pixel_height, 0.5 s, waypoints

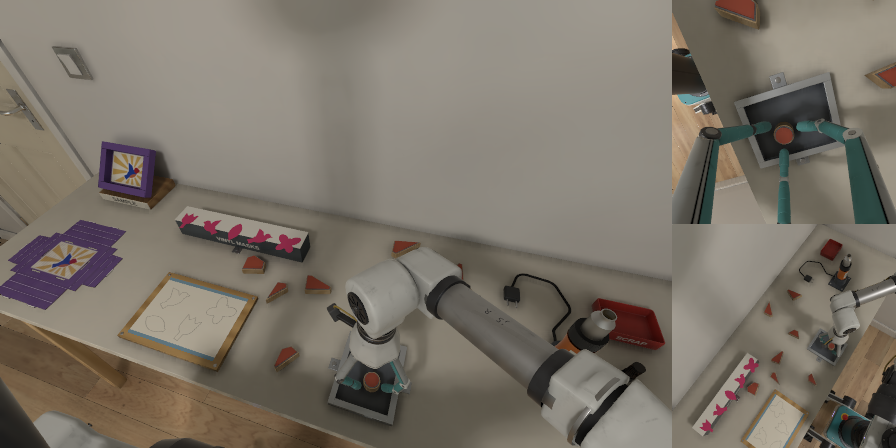R 41 686 252, 0 100 0, 91 1 42, 45, tips 0 -29 200, 25 14 199, -25 15 200. Base. Camera 721, -3 71 70, 100 4 0

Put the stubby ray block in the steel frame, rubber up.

R372333069500529499500t500500500i500500500m500500500 B500500500
